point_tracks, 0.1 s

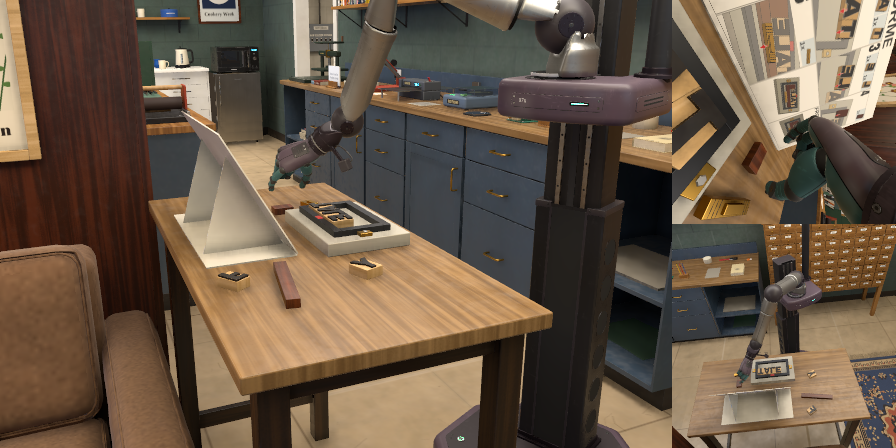R -122 -97 1624, -23 58 78, -93 11 -36, 44, tips 15 7 125, 15 87 126, 6 43 74, -10 40 66, -22 40 59. Base. Camera 450, -1 -96 -29
0: (295.3, 153.1, 1.530)
1: (298.4, 183.5, 1.635)
2: (274.2, 185.8, 1.612)
3: (0.015, 0.007, 0.125)
4: (0.015, 0.087, 0.126)
5: (0.006, 0.043, 0.074)
6: (-0.010, 0.040, 0.066)
7: (-0.022, 0.040, 0.059)
base: (0.000, 0.000, 0.000)

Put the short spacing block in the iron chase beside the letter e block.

0: (291.1, 158.7, 1.551)
1: (294.6, 188.0, 1.656)
2: (270.6, 190.6, 1.633)
3: (0.016, 0.007, 0.125)
4: (0.015, 0.088, 0.126)
7: (-0.021, 0.040, 0.059)
